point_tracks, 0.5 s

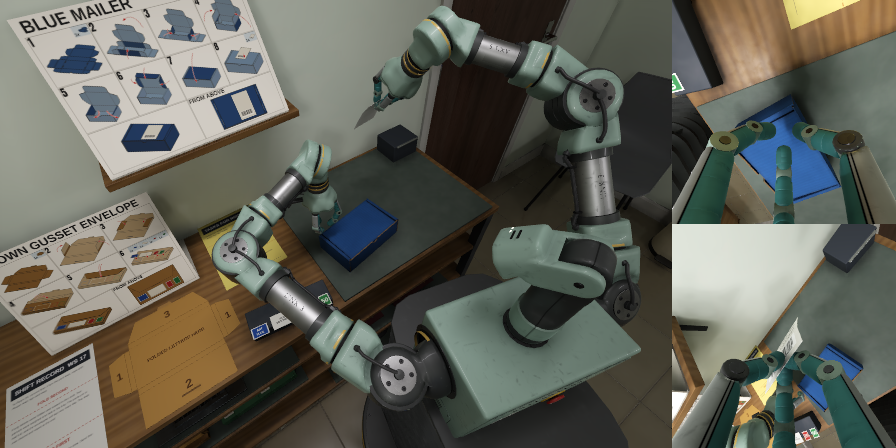R 110 -309 813, -33 15 93, 56 83 7, 0, tips 0 -7 146, 5 4 146, -5 4 146. L -38 -2 938, 6 63 77, -68 -54 49, 22, tips 0 19 147, 16 -9 147, -16 -10 147. Base. Camera 862, -6 -63 -77
0: (404.0, 72.9, 0.701)
1: (376.5, 97.2, 0.812)
2: (380.9, 104.0, 0.813)
3: (0.000, -0.007, 0.146)
4: (0.005, 0.004, 0.146)
5: (-0.005, 0.004, 0.146)
10: (317.8, 193.5, 0.845)
11: (317.4, 218.6, 0.948)
12: (326.9, 226.3, 0.927)
13: (0.000, 0.019, 0.147)
14: (0.016, -0.009, 0.147)
15: (-0.016, -0.010, 0.147)
base: (0.000, 0.000, 0.000)

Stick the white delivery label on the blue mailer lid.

0: (385.0, 127.6, 0.742)
1: (360.3, 145.2, 0.853)
2: (370.1, 157.8, 0.852)
3: (0.000, 0.014, 0.132)
4: (-0.019, -0.011, 0.125)
5: (0.019, -0.011, 0.125)
10: (317.9, 193.5, 0.845)
11: (317.3, 218.6, 0.948)
12: (327.0, 226.4, 0.927)
14: (0.016, -0.010, 0.147)
15: (-0.017, -0.010, 0.147)
